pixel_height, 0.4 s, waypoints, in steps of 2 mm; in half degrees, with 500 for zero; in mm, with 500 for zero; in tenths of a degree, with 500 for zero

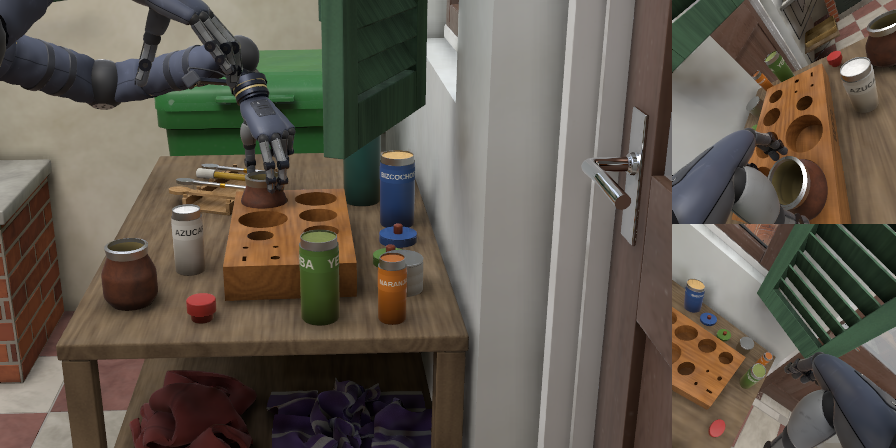R -196 239 1198, 0 100 0, 100 0 2, 96, tips 15 -12 123, 21 106 124, 4 106 125, -13 107 122, -28 104 102. L -134 490 1557, 1 100 0, -52 0 86, 78, tips 15 0 125, 24 -93 126, 6 -93 125, -10 -41 61, -21 -39 56. Base. Camera 1321, -1 35 94, 100 1 0

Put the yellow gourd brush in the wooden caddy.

R186075541500500500500t500500500 L262164427500500500501t500500500i500500500m500500500r500500504l500500503 B500500500
